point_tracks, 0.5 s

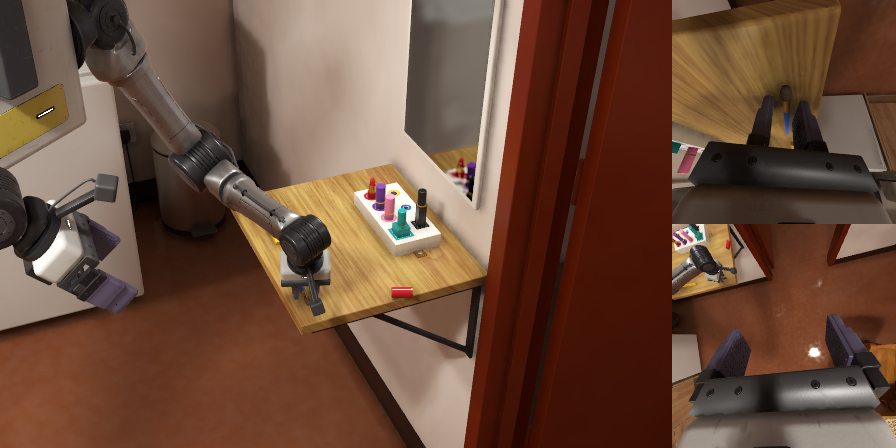R -275 57 1109, 61 44 66, 37 58 -73, 94. L -61 128 1801, -3 57 82, -100 3 -5, 27. Base. Camera 2016, 1 -81 -58
0: (28.8, 227.3, 1.030)
1: (101.8, 242.2, 1.150)
2: (119.9, 299.3, 1.068)
10: (304.2, 254.6, 1.703)
11: (292.7, 287.5, 1.800)
12: (316.1, 286.6, 1.803)
base: (0.000, 0.000, 0.000)

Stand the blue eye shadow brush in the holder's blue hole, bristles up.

10: (304.2, 254.2, 1.702)
11: (297.5, 286.9, 1.800)
12: (311.3, 286.4, 1.802)
